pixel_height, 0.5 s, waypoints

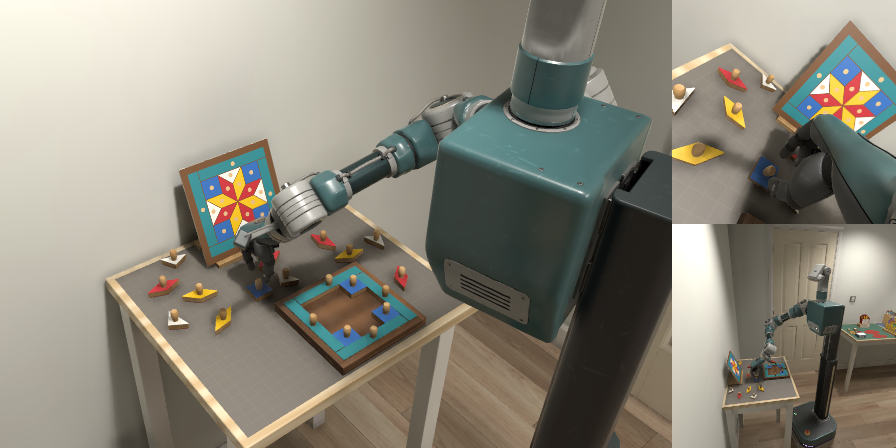R -116 865 988, 0 100 0, -66 0 76, 15, tips 15 26 124, 15 69 125, 6 43 74, -10 40 66, -21 39 60. Camera 923, 2 61 80, 100 -3 0

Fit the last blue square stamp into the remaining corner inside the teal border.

R258276042500500500492t500505500i500495500m500500500r500500500l500500500
